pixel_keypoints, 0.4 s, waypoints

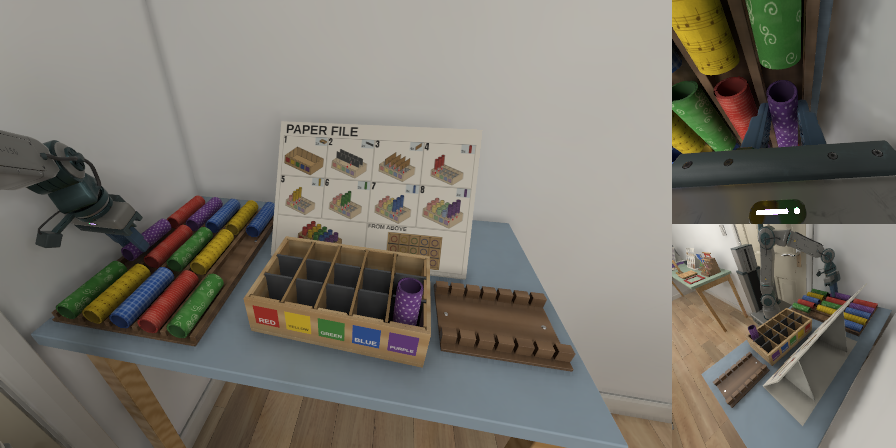R -437 44 660, 8 60 80, -98 -9 17, 29. Camera 427, -1 -84 -54

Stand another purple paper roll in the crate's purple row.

R269421423318493419300495415
